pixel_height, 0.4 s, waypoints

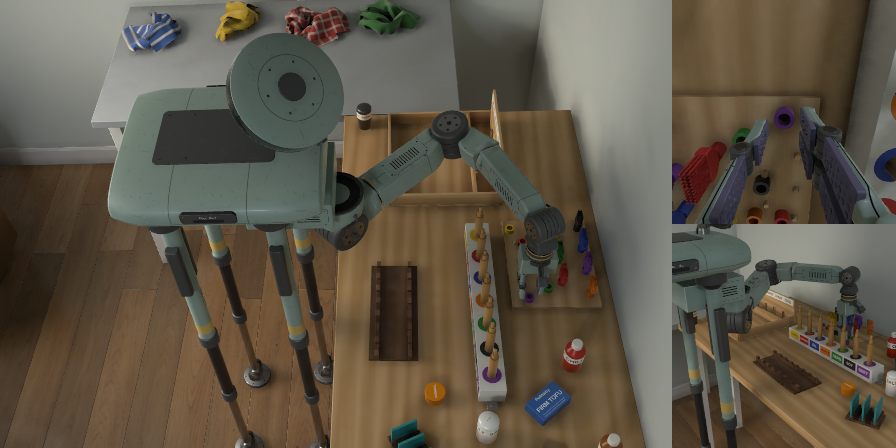R 367 1621 1104, 0 100 0, -100 0 3, 32. Base. Camera 1680, -5 77 63, 100 7 0

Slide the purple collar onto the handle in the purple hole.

R529292037500500500482 B500500500
